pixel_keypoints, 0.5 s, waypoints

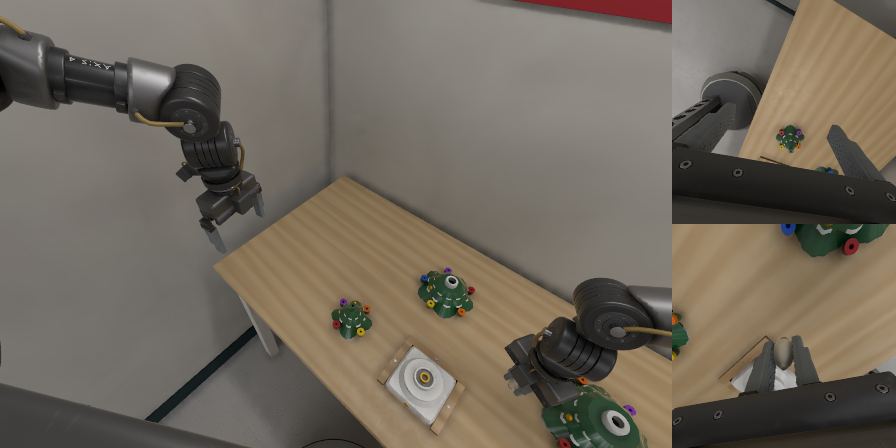R 377 334 613, 0 67 74, 29 71 -64, 20. L -206 10 636, 0 67 74, 52 -63 58, 110. Base. Camera 813, 0 -67 -74

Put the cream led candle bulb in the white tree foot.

R623682551599703535612720553 L390442500 B500500500
